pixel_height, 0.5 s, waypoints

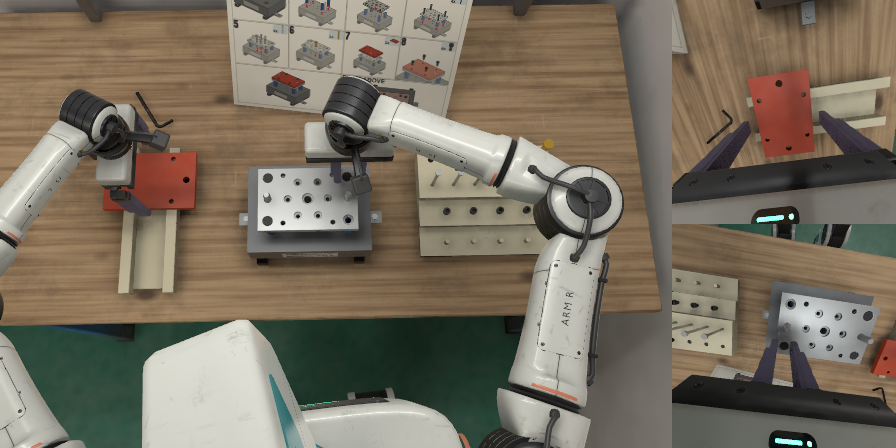R 25 957 331, 0 100 0, -100 0 -2, 23. L -345 1039 357, 0 100 0, 2 0 -100, 128. Base. Camera 1104, 1 97 25, 100 -1 0

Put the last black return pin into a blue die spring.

R381159180500503500504 B500500500
